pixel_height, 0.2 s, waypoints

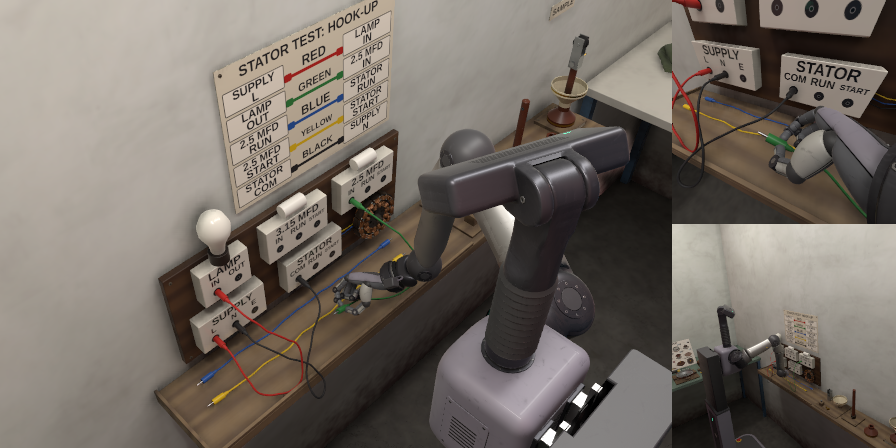R -2 1107 885, -50 72 -48, -70 -1 71, 1, tips 14 29 90, 16 48 92, 6 38 52, -9 36 47. Base. Camera 1181, -1 70 72, 100 1 0

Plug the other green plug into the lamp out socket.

R338301108491521523499t502511494i502490493m500500501r500500501
